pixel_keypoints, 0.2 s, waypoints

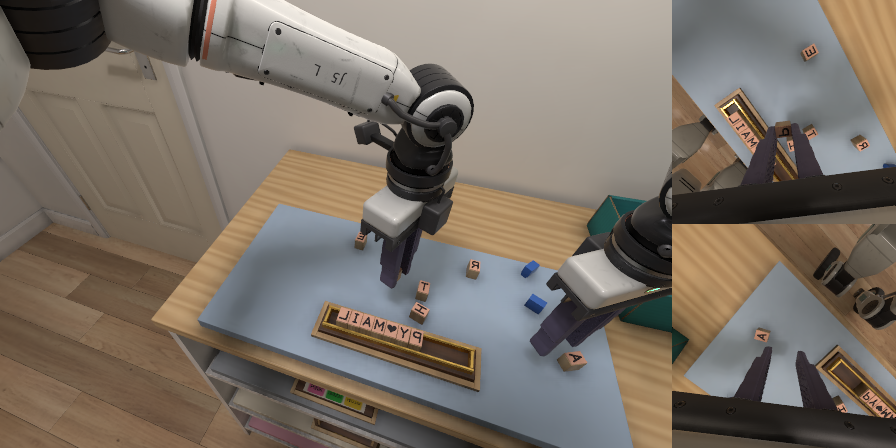R 293 152 437, -1 70 71, -96 18 -19, 38. L 90 71 496, 0 70 71, 69 -51 51, 23. Base. Camera 511, 0 -71 -71

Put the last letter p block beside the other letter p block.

R809618518770686506729692522 L614554386596621408590652404 B500500500
